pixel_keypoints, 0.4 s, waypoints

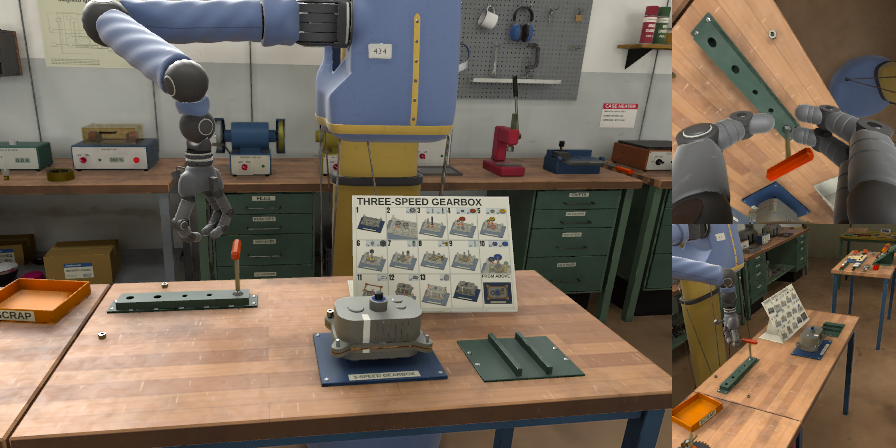R -311 34 1184, -3 95 31, 54 -24 80, 22, tips 0 -23 159, 15 22 160, -15 21 160. Base. Camera 552, 2 -95 -31

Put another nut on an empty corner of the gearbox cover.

R327502559324574563338568552t500500500i500500500m500499500 B500500500
